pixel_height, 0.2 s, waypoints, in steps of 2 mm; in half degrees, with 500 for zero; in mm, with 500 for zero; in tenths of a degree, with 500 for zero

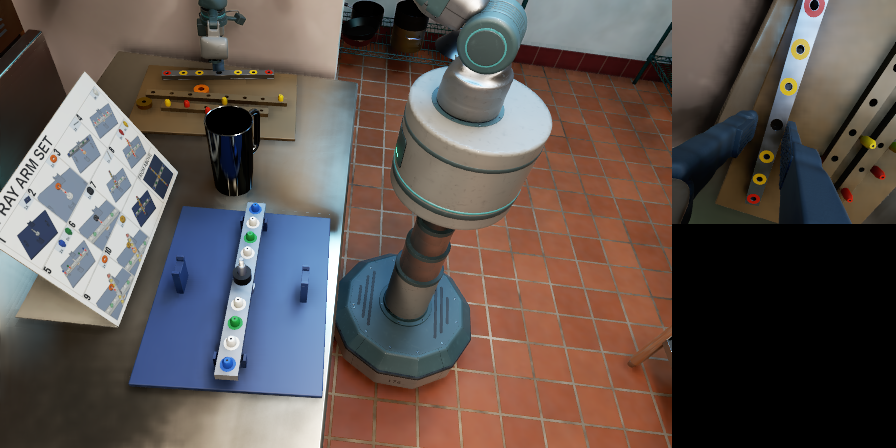R -259 827 1263, 0 100 -1, 17 -1 -99, 34. Base. Camera 1777, 7 76 64, 100 -10 0

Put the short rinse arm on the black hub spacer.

R218066474500500500500
